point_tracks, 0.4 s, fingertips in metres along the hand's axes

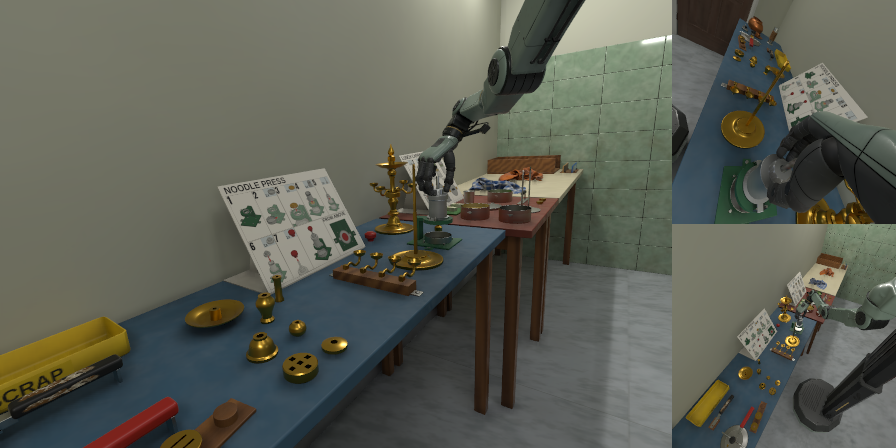R 325 -114 1122, 8 97 24, -94 15 -31, 43, tips 20 25 149, 31 87 150, 8 87 150, -13 48 79. Base. Camera 357, -8 -97 -23
0: (436.6, 148.9, 1.093)
1: (445.1, 186.1, 1.132)
2: (428.5, 188.4, 1.112)
3 thumb: (0.020, 0.025, 0.149)
4 index: (0.031, 0.087, 0.150)
5 middle: (0.008, 0.087, 0.150)
6 ring: (-0.013, 0.048, 0.079)
base: (0.000, 0.000, 0.000)

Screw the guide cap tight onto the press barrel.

0: (436.5, 148.8, 1.093)
1: (443.6, 186.2, 1.130)
2: (430.1, 188.1, 1.114)
3 thumb: (0.020, 0.030, 0.149)
4 index: (0.031, 0.079, 0.150)
5 middle: (0.008, 0.081, 0.150)
6 ring: (-0.013, 0.049, 0.079)
